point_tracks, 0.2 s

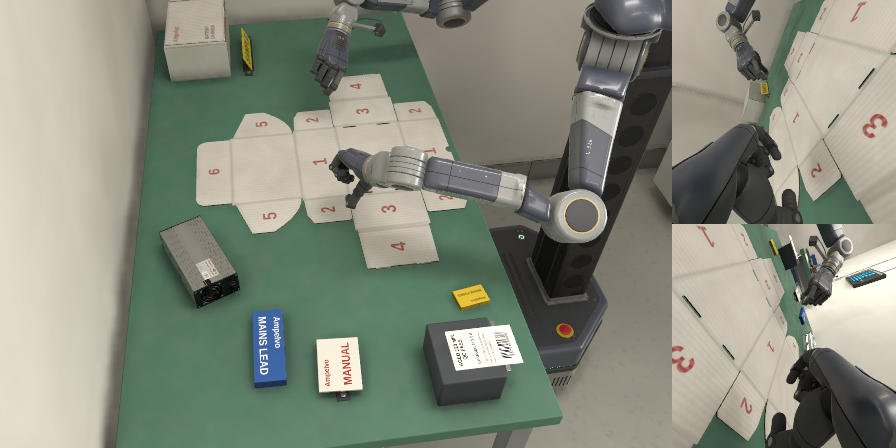R -35 -326 1602, -47 73 49, 14 61 -78, 24, tips 16 20 107, 17 75 108, 6 43 74, -10 40 66, -21 39 60. L 15 -69 1356, -50 56 66, 15 80 -58, 24, tips 16 -19 107, 17 -74 107, 6 -44 74, -10 -40 66, -21 -39 60. Base. Camera 1019, -1 -69 -72
0: (344.3, 46.3, 1.543)
1: (319.7, 84.9, 1.620)
2: (321.9, 93.1, 1.585)
3: (0.016, 0.020, 0.107)
4: (0.017, 0.075, 0.108)
5: (0.006, 0.043, 0.074)
6: (-0.010, 0.040, 0.066)
7: (-0.021, 0.039, 0.060)
10: (373.9, 152.9, 1.277)
11: (344.0, 198.1, 1.343)
12: (340.7, 181.4, 1.369)
13: (0.016, -0.019, 0.107)
14: (0.017, -0.074, 0.107)
15: (0.006, -0.044, 0.074)
16: (-0.010, -0.040, 0.066)
17: (-0.021, -0.039, 0.060)
base: (0.000, 0.000, 0.000)

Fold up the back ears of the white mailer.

0: (344.4, 57.6, 1.571)
1: (320.2, 94.9, 1.647)
2: (322.3, 103.3, 1.613)
10: (373.3, 164.2, 1.305)
11: (344.0, 207.8, 1.372)
12: (340.9, 191.3, 1.397)
14: (0.017, -0.073, 0.107)
16: (-0.010, -0.041, 0.066)
17: (-0.021, -0.039, 0.059)
